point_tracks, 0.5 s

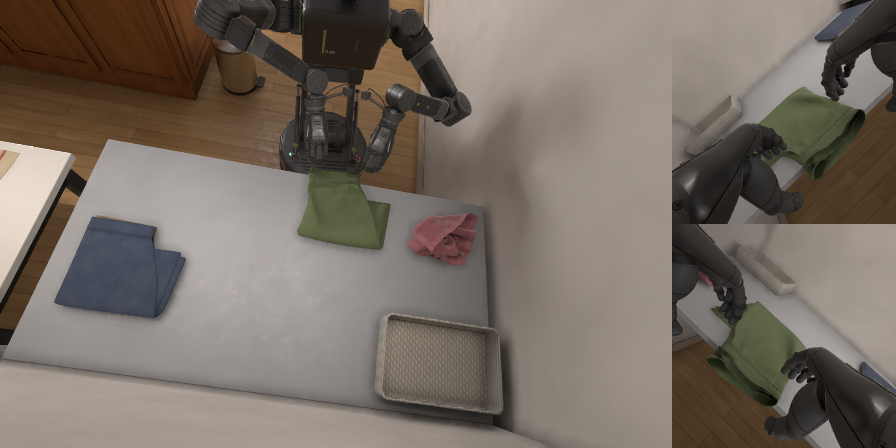R -50 -249 1104, -6 44 89, 10 89 -44, 65, tips 15 7 124, 21 87 125, 4 86 125, -13 87 122, -27 89 109. L 110 -224 1115, -20 41 89, 32 -83 46, 64, tips 15 -7 125, 21 -86 125, 4 -87 125, -12 -87 122, -28 -89 109. Base. Camera 1039, 12 -37 -92
0: (320.8, 124.5, 0.997)
1: (319.2, 140.0, 1.123)
2: (321.2, 159.7, 1.086)
3: (0.015, 0.007, 0.124)
4: (0.021, 0.087, 0.125)
5: (0.004, 0.086, 0.125)
6: (-0.013, 0.087, 0.122)
7: (-0.027, 0.089, 0.109)
10: (378.2, 135.0, 1.008)
11: (370.3, 148.9, 1.134)
12: (363.6, 167.0, 1.095)
13: (0.015, -0.007, 0.125)
14: (0.021, -0.086, 0.125)
15: (0.004, -0.087, 0.125)
16: (-0.012, -0.087, 0.122)
17: (-0.028, -0.089, 0.109)
base: (0.000, 0.000, 0.000)

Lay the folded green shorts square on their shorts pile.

0: (322.7, 145.6, 0.960)
1: (321.2, 156.2, 1.087)
2: (320.8, 178.4, 1.055)
5: (0.004, 0.087, 0.125)
6: (-0.013, 0.088, 0.121)
10: (390.3, 156.0, 0.976)
11: (380.8, 165.3, 1.102)
12: (377.3, 186.7, 1.069)
14: (0.021, -0.087, 0.125)
16: (-0.012, -0.088, 0.122)
17: (-0.028, -0.090, 0.109)
